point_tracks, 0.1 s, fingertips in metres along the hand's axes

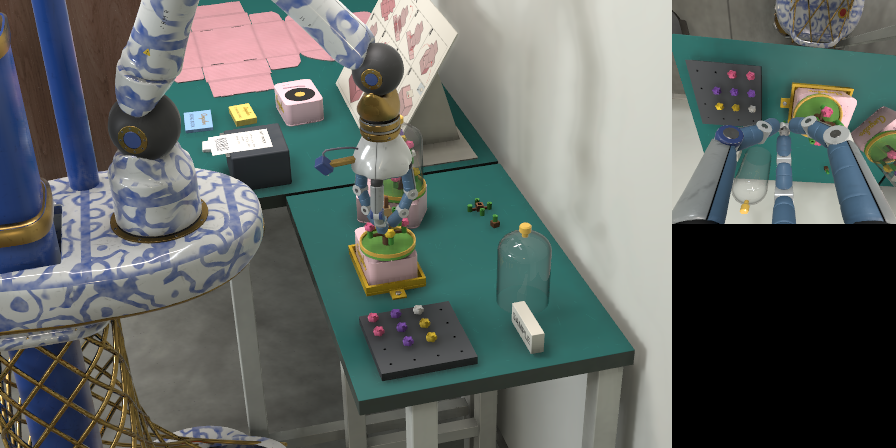R 74 -7 1719, 6 85 53, 23 -53 82, 12, tips 0 -14 147, 13 7 147, -11 7 146. Base. Camera 1053, -5 -85 -53
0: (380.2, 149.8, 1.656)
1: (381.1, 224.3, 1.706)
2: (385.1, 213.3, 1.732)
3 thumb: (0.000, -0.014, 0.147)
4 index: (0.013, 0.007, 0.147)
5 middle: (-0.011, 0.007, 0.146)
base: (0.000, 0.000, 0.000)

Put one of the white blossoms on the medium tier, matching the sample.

0: (373.5, 124.7, 1.680)
1: (374.9, 196.7, 1.735)
2: (377.4, 190.1, 1.752)
3 thumb: (0.000, -0.011, 0.145)
4 index: (0.009, 0.005, 0.144)
5 middle: (-0.007, 0.004, 0.144)
